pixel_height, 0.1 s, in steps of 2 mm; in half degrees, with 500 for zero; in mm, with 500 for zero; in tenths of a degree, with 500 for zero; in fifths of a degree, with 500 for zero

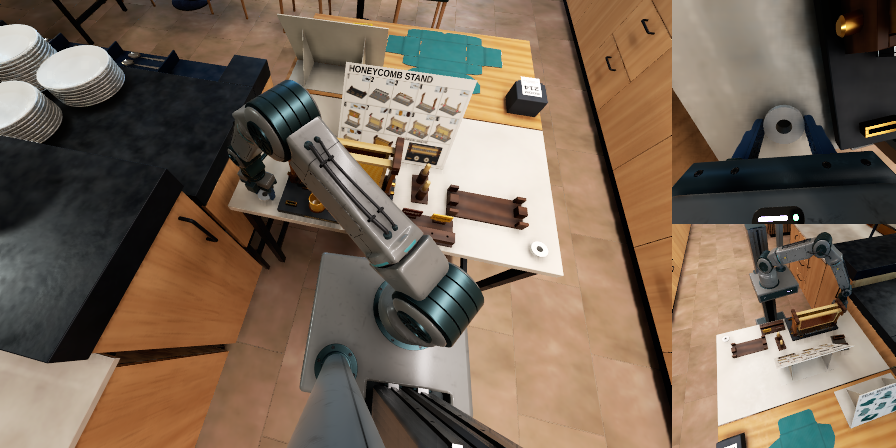R -256 779 469, -1 100 0, 92 1 -40, 52. Base. Head 8 66. Camera 1599, 0 91 41, 100 0 0

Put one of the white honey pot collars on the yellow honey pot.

R264192412500500500490 E499499
